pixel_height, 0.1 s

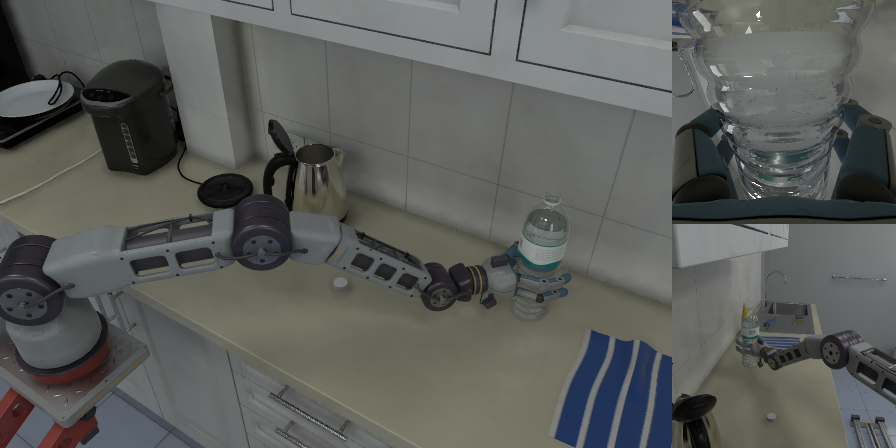R 415 863 926, 98 1 20, -20 -1 98, 89, tips 18 -54 147, 18 51 147, -18 51 147, -18 -51 147. Camera 983, -2 62 79, 100 4 0

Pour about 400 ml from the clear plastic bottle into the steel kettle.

R552266120500500500488t500508500i500495500m500495500r500505500
